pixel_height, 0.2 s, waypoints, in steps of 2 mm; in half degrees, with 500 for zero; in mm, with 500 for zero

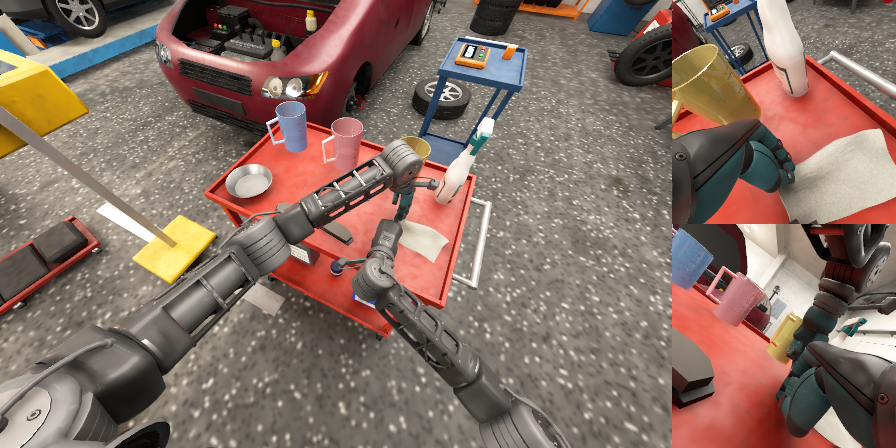R 145 583 338, 22 85 47, 35 -52 78, 0, tips 21 45 80, 17 48 125, 6 44 75, -10 40 67. L 198 561 389, -4 92 -38, -46 -35 -81, 0, tips 17 -40 124, 24 -51 125, 6 -51 125, -10 -41 62. Camera 1444, 0 84 54, 100 0 0

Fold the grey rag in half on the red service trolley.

R383234434500500500500t501499500i500500500m500500500r500500500 L400214441t498498499i499502500m500500500r500500499
